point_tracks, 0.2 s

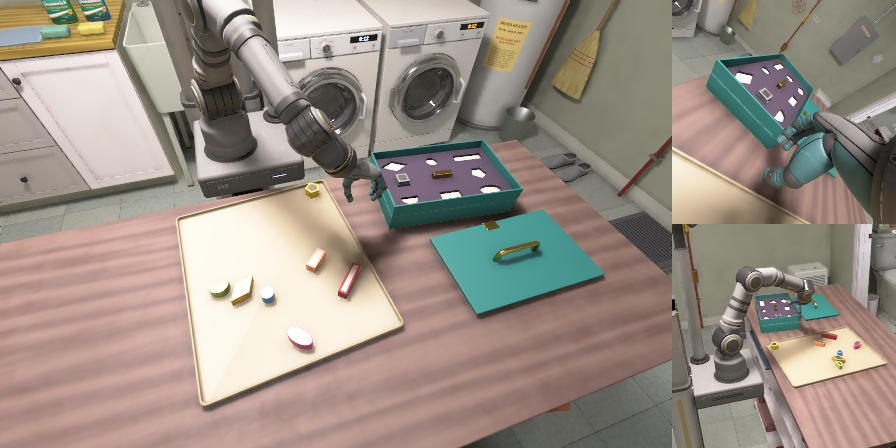R 56 -60 716, -1 63 78, 97 -17 15, 36, tips 13 15 105, 20 64 105, 5 64 105. Base. Camera 1478, 2 -65 -76
0: (365.3, 150.5, 0.623)
1: (348.2, 197.0, 0.712)
2: (373.3, 192.9, 0.720)
3: (0.013, 0.015, 0.105)
4: (0.020, 0.064, 0.105)
5: (0.005, 0.064, 0.105)
base: (0.000, 0.000, 0.000)

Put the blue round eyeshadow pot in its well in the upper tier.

0: (340.5, 171.5, 0.600)
1: (325.4, 217.4, 0.688)
2: (351.4, 212.2, 0.699)
4: (0.020, 0.064, 0.106)
